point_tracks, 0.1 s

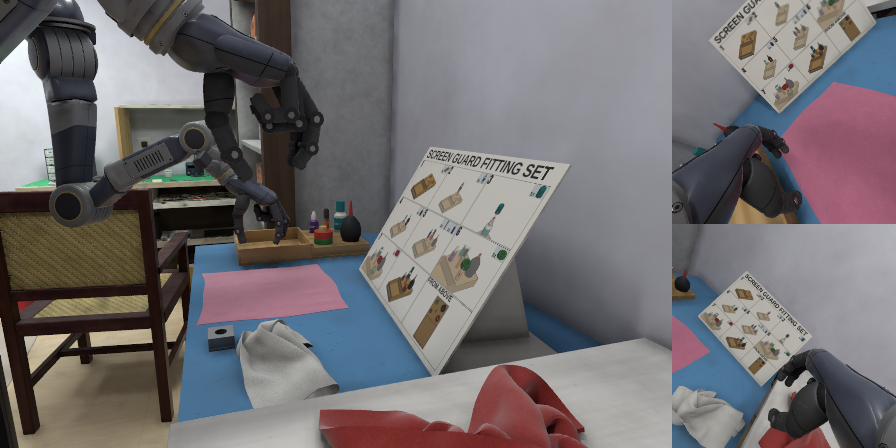R -64 -62 427, 18 93 31, 88 -30 37, 40, tips 15 19 124, 24 74 125, 6 74 125, -10 40 66, -21 39 59. L -160 28 901, 0 97 22, -100 1 -4, 55, tips 15 -11 124, 23 -82 126, 6 -82 125, -10 -40 66, -22 -39 59. Base. Camera 310, 0 -97 -23
0: (240.8, 32.6, 0.390)
1: (242.0, 168.4, 0.416)
2: (298.0, 154.1, 0.438)
3: (0.015, 0.019, 0.124)
4: (0.024, 0.074, 0.125)
5: (0.006, 0.074, 0.125)
6: (-0.010, 0.040, 0.066)
7: (-0.021, 0.039, 0.059)
10: (256.9, 179.9, 0.874)
11: (241.3, 236.7, 0.900)
12: (277.3, 236.3, 0.903)
13: (0.015, -0.011, 0.124)
14: (0.023, -0.082, 0.126)
15: (0.006, -0.082, 0.125)
16: (-0.010, -0.040, 0.066)
17: (-0.022, -0.039, 0.059)
base: (0.000, 0.000, 0.000)

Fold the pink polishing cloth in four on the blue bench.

0: (241.6, 37.6, 0.403)
1: (240.8, 169.4, 0.427)
2: (297.7, 155.2, 0.451)
3: (0.015, 0.017, 0.124)
4: (0.024, 0.076, 0.125)
5: (0.006, 0.076, 0.125)
10: (256.9, 179.8, 0.874)
11: (241.3, 236.6, 0.900)
12: (277.2, 236.2, 0.903)
17: (-0.021, -0.039, 0.059)
